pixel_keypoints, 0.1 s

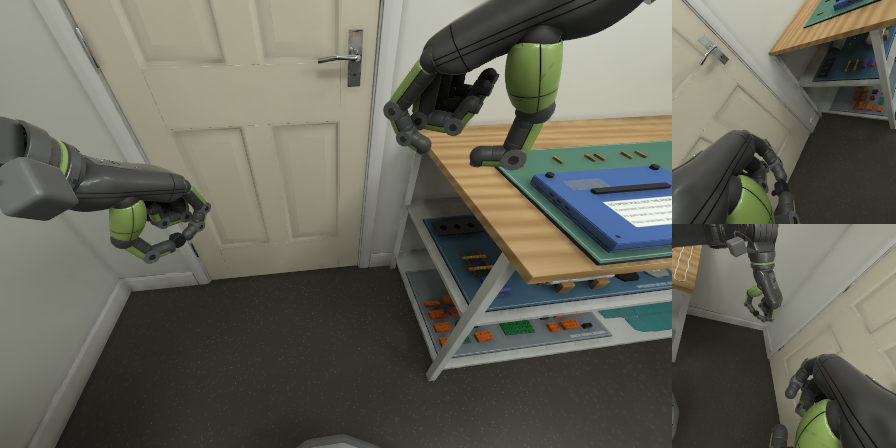R 96 -54 236, 0 73 69, -88 -32 34, 18, tips 17 24 106, 17 70 108, 7 44 74, -10 40 66, -21 39 59. L -198 27 348, 0 73 68, -48 60 -64, 4, tips 18 -33 106, 19 -59 108, 6 -45 62, -10 -43 56, -22 -42 51. Base. Head -7 43. Camera 1202, 0 -73 -68

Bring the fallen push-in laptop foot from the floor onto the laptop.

R662135512631414504582396510t500500500i500500500m500500500r500500500l500500500 L297405508338537510351522502t502496497i500507496m500500500r500500500l500500500 B501491500
